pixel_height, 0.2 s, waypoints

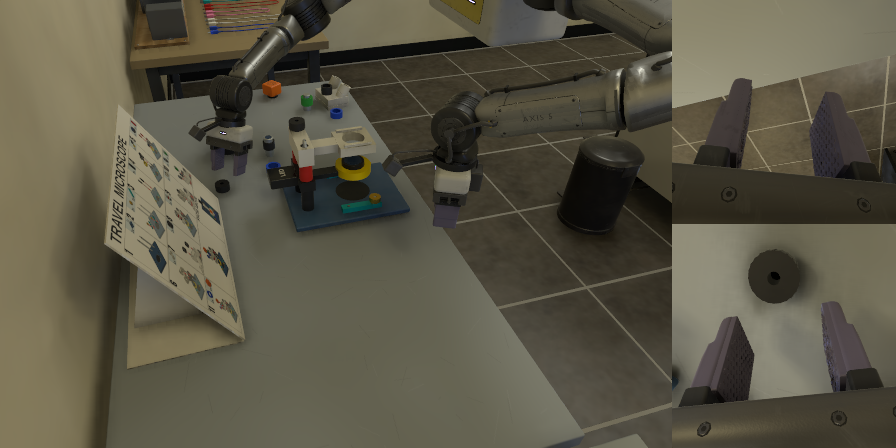R -262 650 1006, -13 95 -28, -91 0 41, 50. L 186 535 683, 0 100 0, 19 0 98, 44. Base. Camera 694, 0 64 77, 100 1 0

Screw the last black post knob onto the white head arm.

R225174030 L445210159 B500500500
